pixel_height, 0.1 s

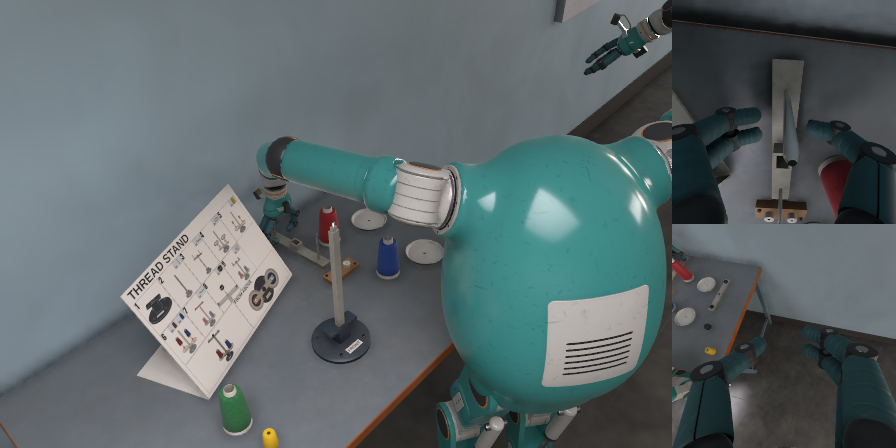R 666 705 1578, -62 71 34, 47 -1 88, 39, tips 0 -29 145, 12 28 147, -12 28 147. L -208 1062 1335, 0 100 1, 66 0 75, 44, tips 0 31 130, 12 -30 131, -12 -30 131. Base. Camera 1088, -3 61 79, 100 5 0

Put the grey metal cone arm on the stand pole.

R591065383500500500501t500499500i500501500m500500500 L281239010501500500501t500500500i500500500m500500500 B500500500
